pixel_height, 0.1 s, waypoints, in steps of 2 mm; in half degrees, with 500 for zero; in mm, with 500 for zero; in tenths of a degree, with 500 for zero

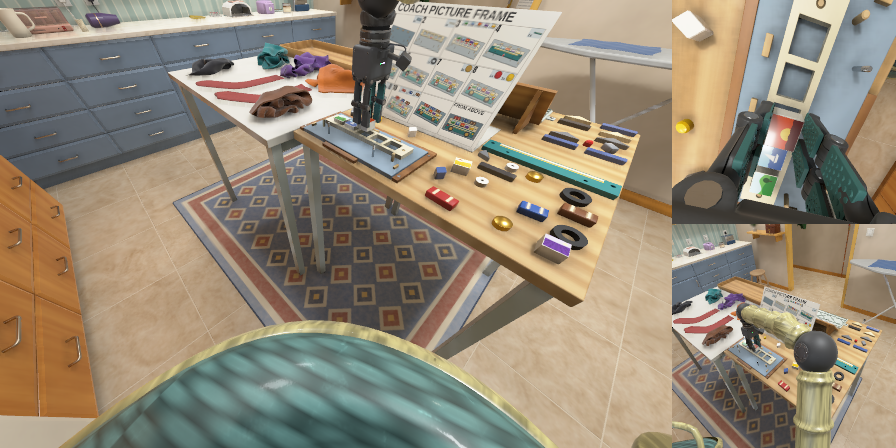R 83 245 602, 1 100 -1, -73 0 -68, 32. Base. Camera 1135, 0 74 67, 100 0 0

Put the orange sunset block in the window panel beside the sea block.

R367117442500500500469 B500500500
